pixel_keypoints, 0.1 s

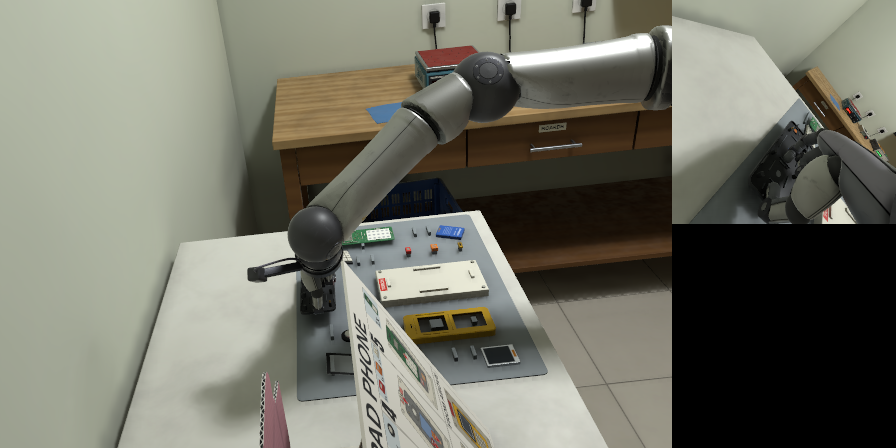R -28 117 954, 9 86 50, -6 -50 86, 19, tips 14 17 91, 14 60 92, 5 38 53, -9 35 48. Base. Camera 1418, -9 -86 -50

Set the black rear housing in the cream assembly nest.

R484495496492603503494589489t500506498i501492497m500500500r500500500 B500500500
